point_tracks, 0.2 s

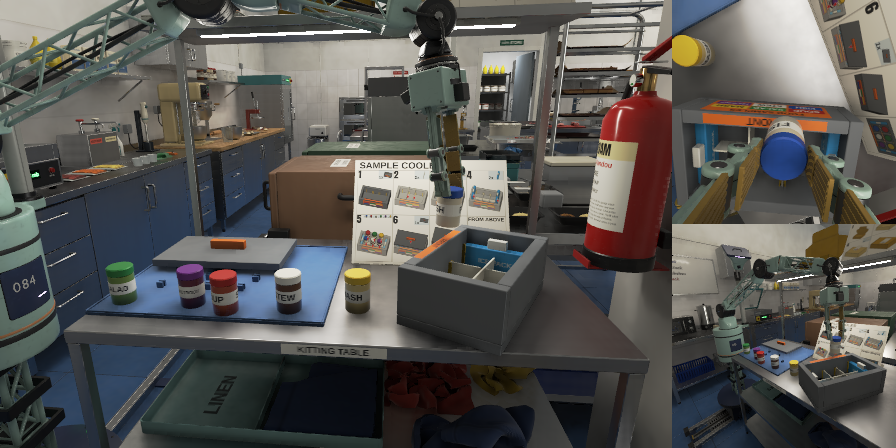R 251 -91 966, 15 98 15, 64 -21 74, 53. Base. Camera 1302, -2 -96 -28
0: (442.1, 127.6, 0.947)
1: (440.4, 184.6, 0.939)
2: (455.1, 179.9, 0.993)
base: (0.000, 0.000, 0.000)

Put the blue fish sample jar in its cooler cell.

0: (456.2, 131.7, 0.952)
1: (459.4, 188.1, 0.946)
2: (468.8, 183.1, 0.996)
